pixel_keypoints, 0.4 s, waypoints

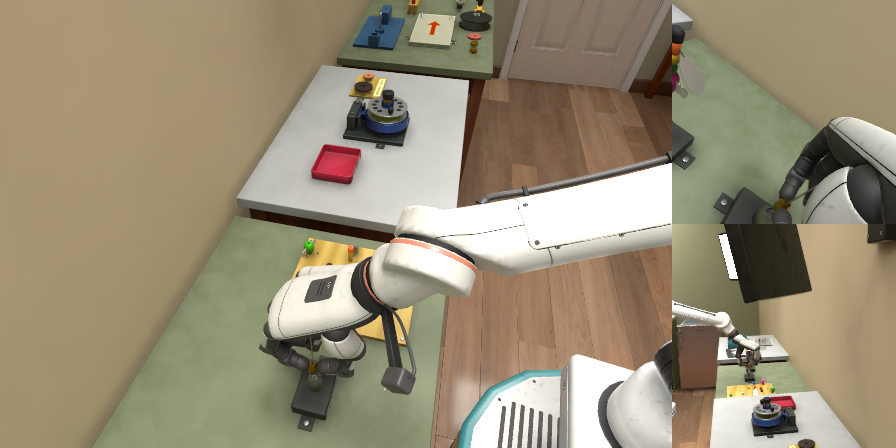R -33 203 615, 2 71 71, -97 -16 19, 2, tips 24 49 155, 26 81 157, 9 63 96, -14 59 85, -30 57 77. Camera 1373, -1 -71 -70

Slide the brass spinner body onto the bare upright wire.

R471643502483713503471710501t500499500i500499500m500500500r500500499l501500500
